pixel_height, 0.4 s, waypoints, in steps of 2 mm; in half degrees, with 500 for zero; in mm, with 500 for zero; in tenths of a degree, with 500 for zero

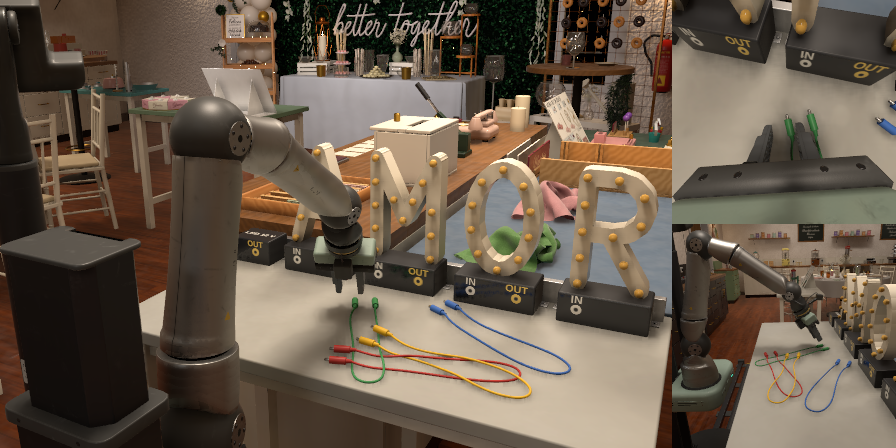R 21 507 1222, 9 87 49, 99 0 -17, 32. Base. Camera 1353, 0 30 96, 100 1 0

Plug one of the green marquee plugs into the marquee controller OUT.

R354299408500499501500 B500500500
